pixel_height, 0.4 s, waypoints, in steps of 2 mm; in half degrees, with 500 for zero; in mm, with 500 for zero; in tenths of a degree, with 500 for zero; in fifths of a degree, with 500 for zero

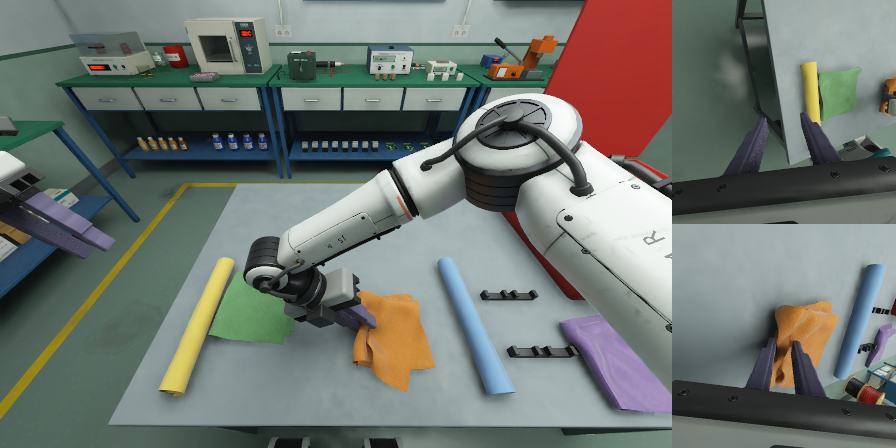R 57 473 184, 58 81 0, 81 -58 0, 24. L -444 318 260, 37 93 0, 93 -37 0, 51. Base. Head 0 45. Camera 1303, 0 71 71, 100 0 0

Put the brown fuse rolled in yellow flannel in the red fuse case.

R349311441500500500501 L092245493 B500500500
